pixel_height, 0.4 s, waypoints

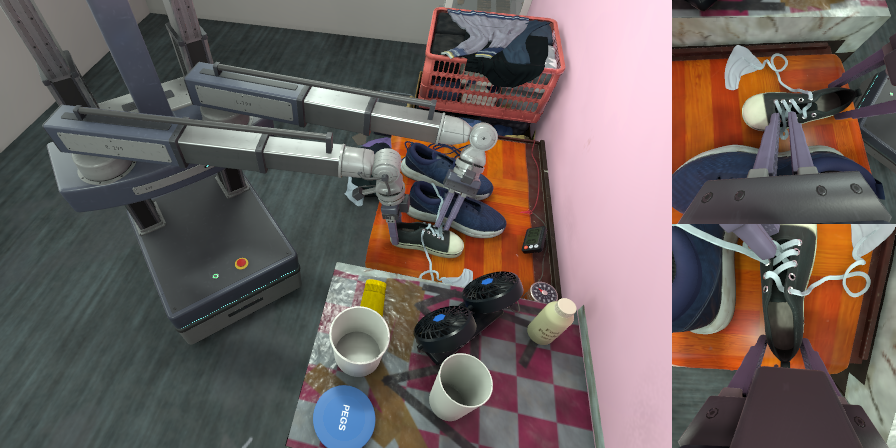R 158 880 642, 20 98 -6, -25 0 -97, 49. L 275 846 642, -30 83 -47, -94 -17 30, 12. Camera 912, -1 80 61, 100 1 0

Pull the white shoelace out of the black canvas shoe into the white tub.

R396231032501500500490 L442224065501500499500
